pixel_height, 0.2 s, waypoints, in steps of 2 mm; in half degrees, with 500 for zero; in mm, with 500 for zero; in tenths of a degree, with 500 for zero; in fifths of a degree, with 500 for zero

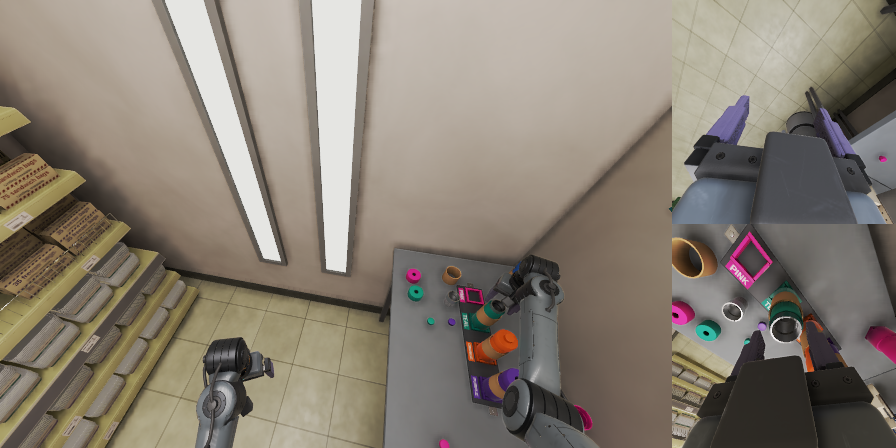R 545 791 354, -1 100 0, 76 0 -65, 61. L -230 788 142, 0 100 0, 97 0 25, 94. Base. Head -15 48. Camera 1797, 0 75 67, 100 0 0

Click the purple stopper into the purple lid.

R494300512500509500497 L251376505 B500500500
